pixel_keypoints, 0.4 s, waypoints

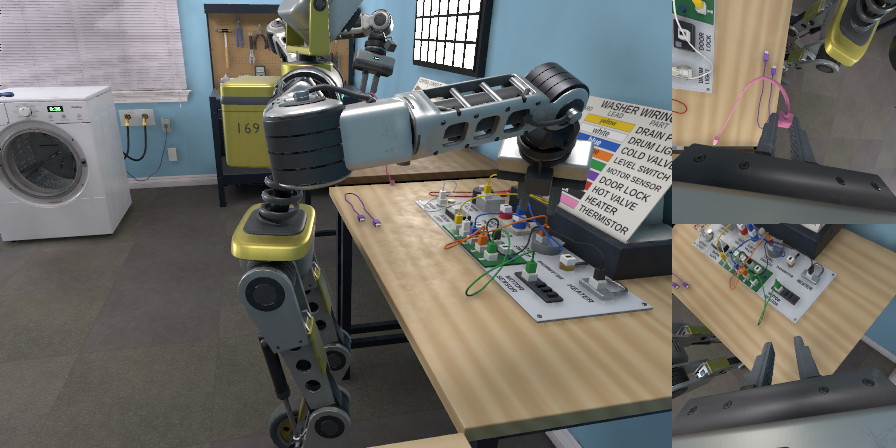R 305 -31 701, 27 55 79, 88 18 -43, 28. L 88 -363 1337, -19 97 11, -97 -17 -20, 17. Base. Camera 515, 0 -92 -39

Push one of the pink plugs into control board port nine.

R706387500 L558267434547328411554331405 B500500500
